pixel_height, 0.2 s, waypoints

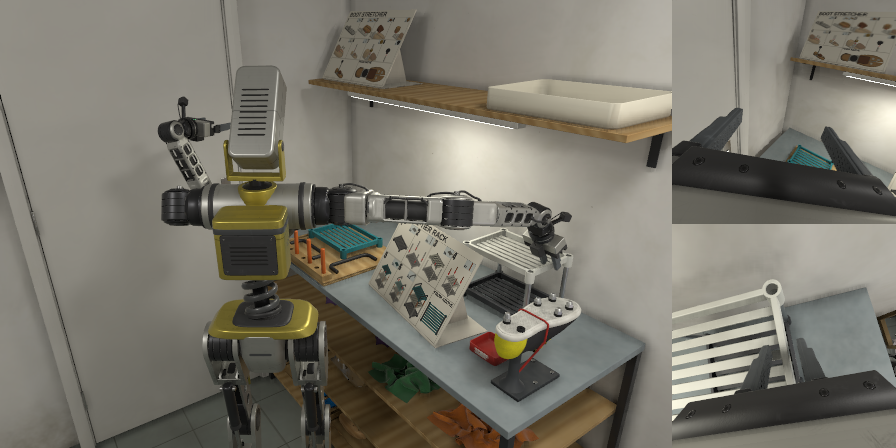R 626 713 1365, 41 86 29, 54 2 -84, 36. L -420 339 1735, 47 7 88, 88 7 -47, 110. Base. Camera 914, -1 38 92, 100 3 0

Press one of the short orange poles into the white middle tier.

R547257221 L215122575 B500500500
